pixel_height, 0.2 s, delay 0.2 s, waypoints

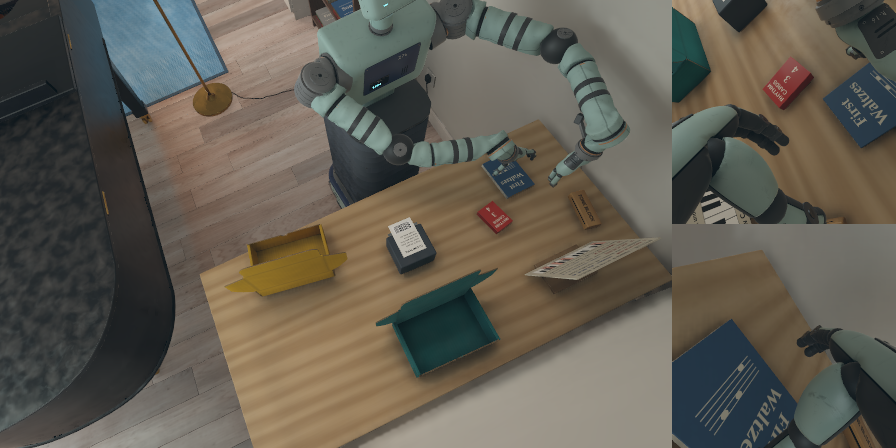R 455 1199 689, 7 99 -15, 90 0 44, 81, tips 12 -29 91, 18 108 92, 3 108 93. L 551 1080 595, 32 92 22, 75 -39 53, 64, tips 12 -1 104, 18 -77 105, 3 -78 105. Base. Camera 1250, -10 92 39, 99 11 0

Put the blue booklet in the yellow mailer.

R511166052500500500500t500500500i500500499m500499500 L563171171500500500501t500500500i500500500m500500500 B500500501
